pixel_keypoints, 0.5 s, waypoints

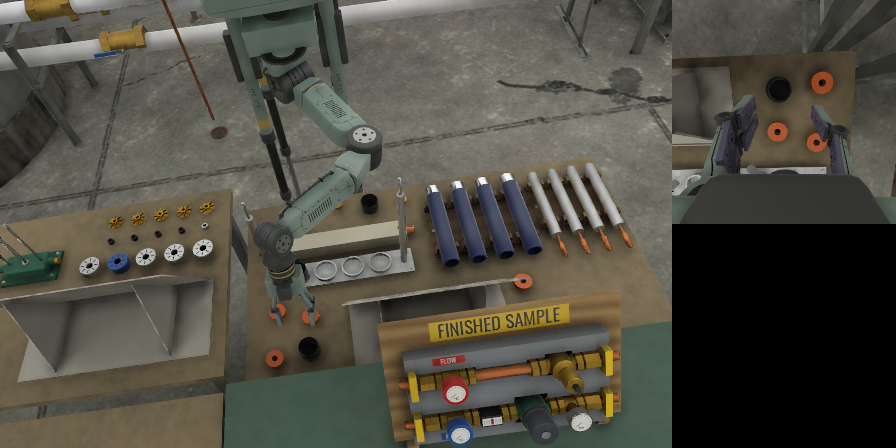R -101 233 1334, 16 81 56, -99 13 9, 70. Base. Camera 2007, -13 -59 -79

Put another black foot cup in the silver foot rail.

R460616529486665527452672524 B500500500
